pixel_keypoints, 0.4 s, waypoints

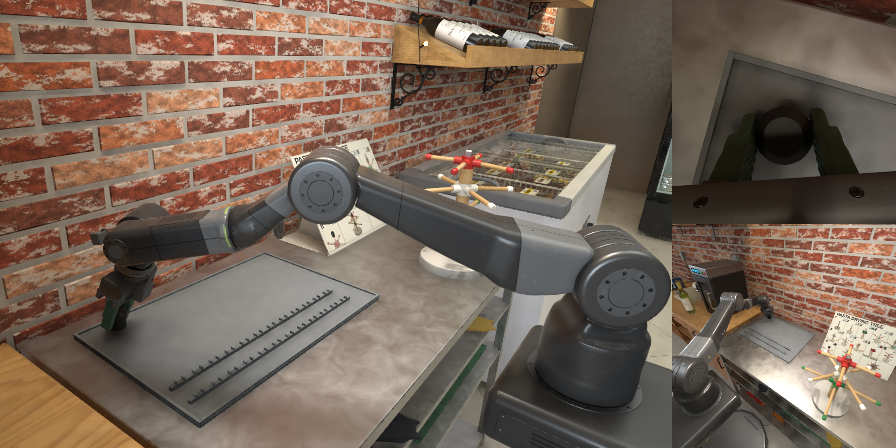R -440 186 974, -43 80 41, 26 -33 91, 38. Base. Camera 577, 5 -94 -35

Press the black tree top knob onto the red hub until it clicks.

R295550489275623508283615472 B500500500
